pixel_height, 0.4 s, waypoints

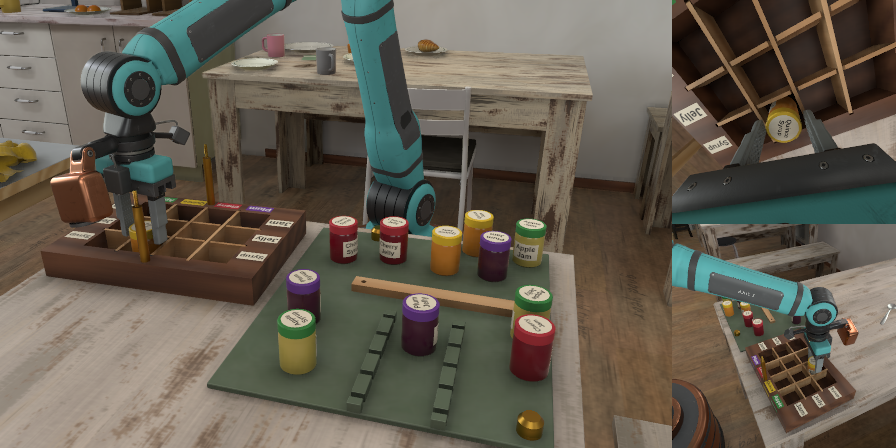R -299 402 854, 0 100 0, 89 0 -46, 54. Camera 467, 0 42 91, 100 1 0

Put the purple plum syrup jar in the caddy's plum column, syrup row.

R142218086
